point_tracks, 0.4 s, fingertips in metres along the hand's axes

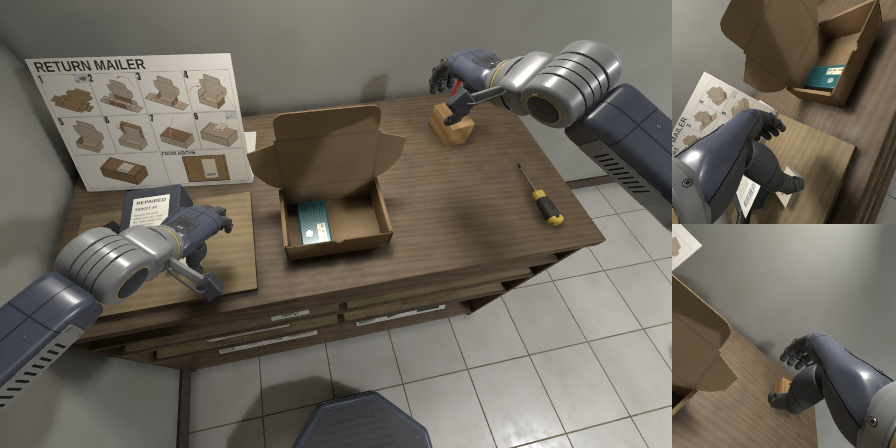R 196 -221 553, -7 17 98, -28 -95 14, 52, tips 15 14 124, 21 80 125, 4 81 125, -12 81 122, -28 83 109. L -235 45 574, -17 41 90, -36 82 -44, 78, tips 15 0 124, 21 -93 125, 4 -93 125, -13 -94 122, -28 -95 107. Base. Camera 1473, 2 -50 -87
0: (477.3, 55.1, 0.435)
1: (448.9, 119.8, 0.548)
2: (435.9, 84.8, 0.558)
3 thumb: (0.015, 0.014, 0.124)
4 index: (0.021, 0.080, 0.125)
5 middle: (0.004, 0.081, 0.125)
6 ring: (-0.012, 0.081, 0.122)
7 little: (-0.028, 0.083, 0.109)
10: (195.5, 220.1, 0.466)
11: (196.7, 269.8, 0.552)
12: (224.6, 225.4, 0.595)
13 thumb: (0.015, 0.000, 0.124)
14 index: (0.021, -0.093, 0.125)
15 middle: (0.004, -0.093, 0.125)
16 ring: (-0.013, -0.094, 0.122)
17 little: (-0.028, -0.095, 0.107)
base: (0.000, 0.000, 0.000)

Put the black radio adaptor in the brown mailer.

0: (477.2, 55.4, 0.436)
1: (448.9, 119.9, 0.548)
2: (436.0, 85.0, 0.559)
3 thumb: (0.015, 0.013, 0.124)
4 index: (0.021, 0.081, 0.125)
10: (130.4, 225.0, 0.457)
11: (147.8, 280.7, 0.537)
12: (164.0, 231.1, 0.584)
15 middle: (0.004, -0.094, 0.125)
